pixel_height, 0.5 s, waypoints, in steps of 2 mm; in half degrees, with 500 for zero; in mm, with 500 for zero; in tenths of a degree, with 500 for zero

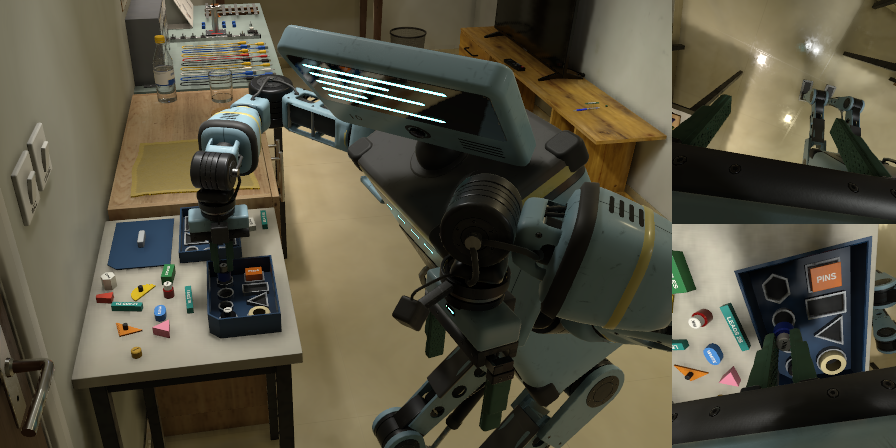R -222 777 1133, 0 100 0, 98 0 18, 15. L 140 546 569, 0 100 0, -37 0 93, 110. Base. Camera 1641, 0 52 86, 100 0 0

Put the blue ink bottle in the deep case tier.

R223277415499501500485 L460379548
